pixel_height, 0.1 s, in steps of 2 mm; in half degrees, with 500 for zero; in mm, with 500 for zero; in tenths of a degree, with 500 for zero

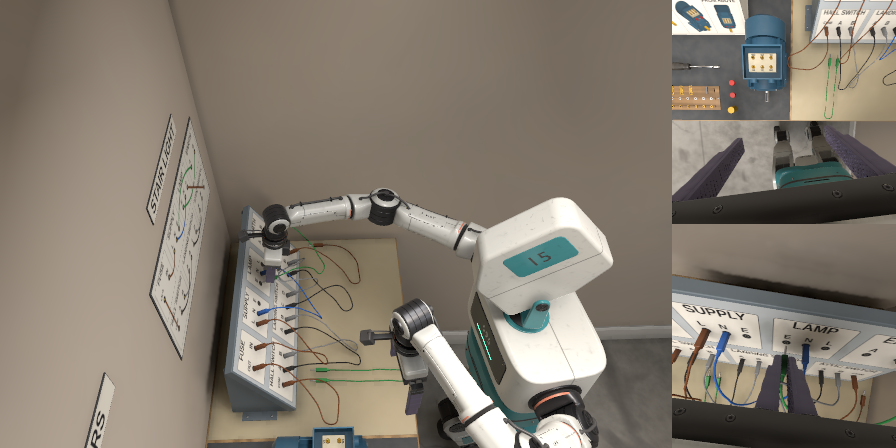R -224 1390 981, -16 99 0, -3 0 100, 10. L 121 1198 562, 0 100 0, -17 0 99, 128. Base. Camera 2427, -2 76 65, 100 2 0

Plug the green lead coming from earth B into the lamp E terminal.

R268276517500500499490 B500500500
